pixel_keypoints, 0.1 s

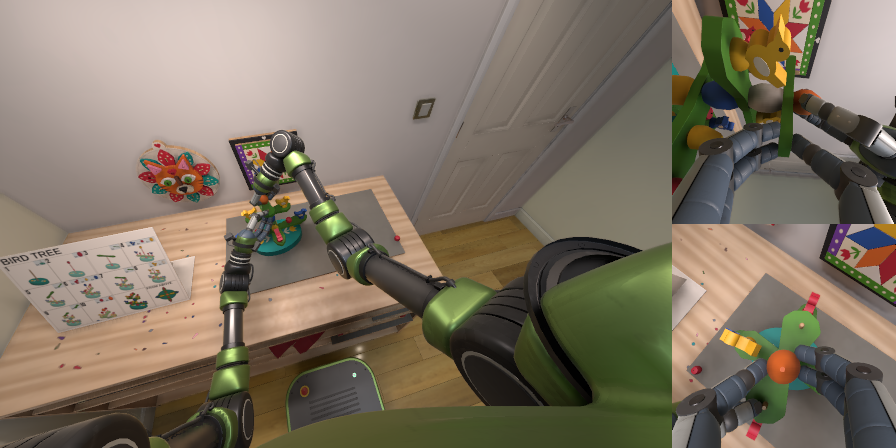R -252 -89 783, -36 36 86, 54 -68 50, 25, tips 0 -23 145, 12 19 146, -12 20 146. L -241 -27 771, 34 -75 56, 0 -60 -80, 5, tips 0 12 144, 12 -10 146, -12 -10 146. Base. Camera 842, 0 -60 -80

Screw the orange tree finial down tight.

R427437490424464505431458492t500514495i500491496m500490496 L410529500429485506430489495t500475487i500526485m500526485 B500500500
